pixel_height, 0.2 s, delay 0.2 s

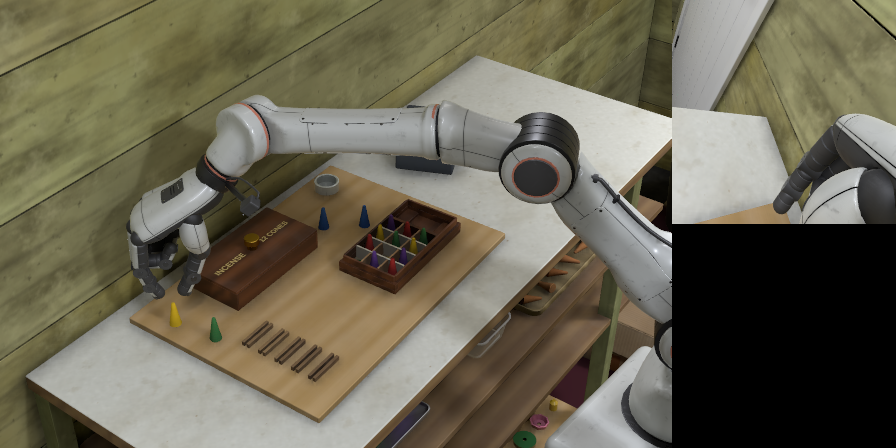R -275 1095 1337, -4 100 -1, -98 -4 -17, 6, tips 21 47 176, 22 87 178, 9 62 105, -14 57 94, -30 55 85. Camera 1182, -1 59 81, 100 2 0

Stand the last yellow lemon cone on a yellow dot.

R169286086500500501500t500500500i500500500m500500500r500500500l500501499
